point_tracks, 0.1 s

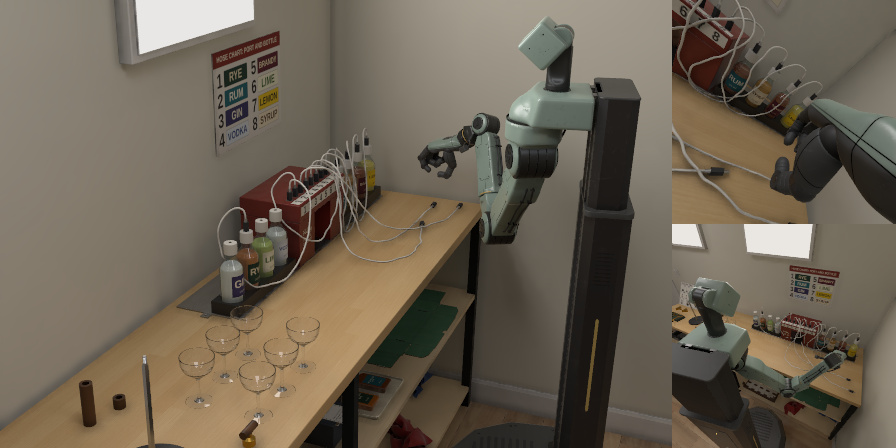R 326 -164 3050, -16 84 53, -80 -42 43, 12, tips 22 35 128, 24 79 130, 8 52 90, -13 48 80. Base. Camera 1125, 0 -93 -37
0: (441.1, 141.8, 2.987)
1: (437.2, 175.6, 3.043)
2: (429.1, 171.8, 3.057)
3: (0.022, 0.035, 0.128)
4: (0.024, 0.079, 0.130)
5: (0.008, 0.052, 0.090)
6: (-0.013, 0.048, 0.080)
base: (0.000, 0.000, 0.000)

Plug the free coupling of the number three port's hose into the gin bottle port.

0: (446.8, 145.9, 3.022)
1: (445.6, 178.4, 3.084)
2: (437.3, 175.1, 3.097)
3: (0.022, 0.034, 0.128)
